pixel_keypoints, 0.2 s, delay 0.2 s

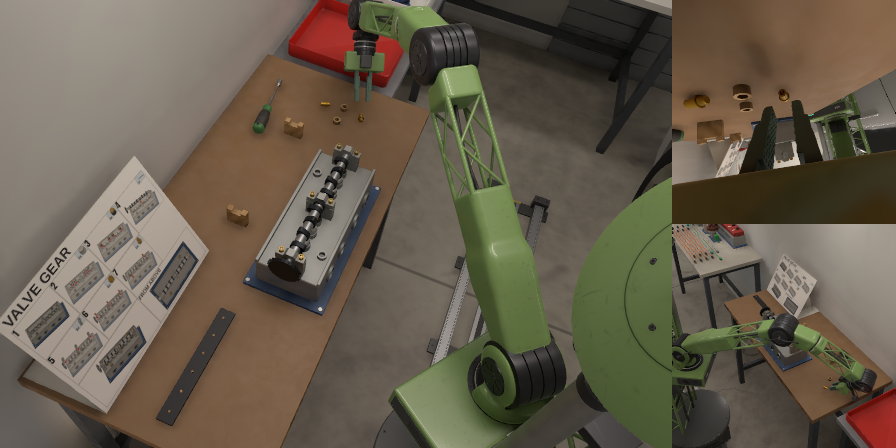R 75 -353 1705, -5 99 15, 99 3 10, 21. Base. Camera 1205, 11 -58 -81

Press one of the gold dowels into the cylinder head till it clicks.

R526267502 B500500500
